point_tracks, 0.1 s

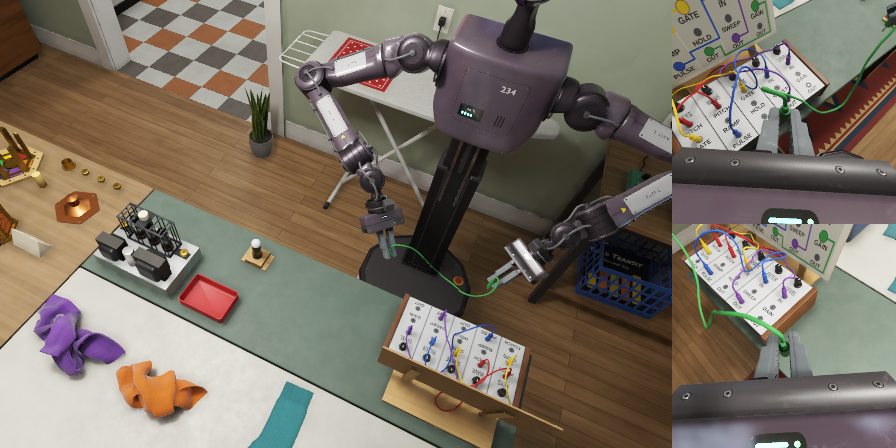R 148 81 1265, 24 96 15, -92 28 -28, 10. L 421 154 1214, -72 60 34, -38 -76 53, 10. Base. Camera 1277, 7 -59 -80
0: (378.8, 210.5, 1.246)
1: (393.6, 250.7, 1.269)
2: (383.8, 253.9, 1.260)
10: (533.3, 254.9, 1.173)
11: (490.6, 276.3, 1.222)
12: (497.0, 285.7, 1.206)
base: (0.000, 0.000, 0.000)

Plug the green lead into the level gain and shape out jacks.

0: (392.1, 221.6, 1.213)
1: (404.4, 263.5, 1.235)
2: (397.8, 265.6, 1.229)
10: (529.8, 258.6, 1.167)
11: (489.1, 283.0, 1.211)
12: (493.7, 289.2, 1.201)
